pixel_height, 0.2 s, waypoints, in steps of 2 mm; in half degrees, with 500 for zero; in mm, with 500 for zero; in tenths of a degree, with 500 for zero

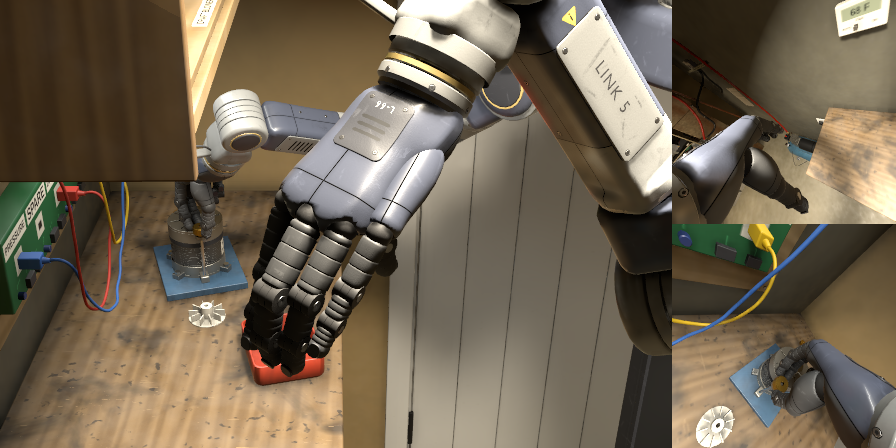R -214 701 1270, 0 100 0, -61 0 79, 21, tips 15 29 125, 24 64 126, 6 65 125, -10 40 66, -21 39 60. L -6 326 496, -8 100 6, 66 1 75, 96, tips 15 12 123, 21 -106 124, 4 -106 125, -13 -107 122, -28 -104 102. Base. Camera 1678, 0 48 88, 100 0 0

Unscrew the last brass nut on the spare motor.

R199224488501498500494t500499500i500495500m500496501l500500500 L326295676499500500500 B500500500
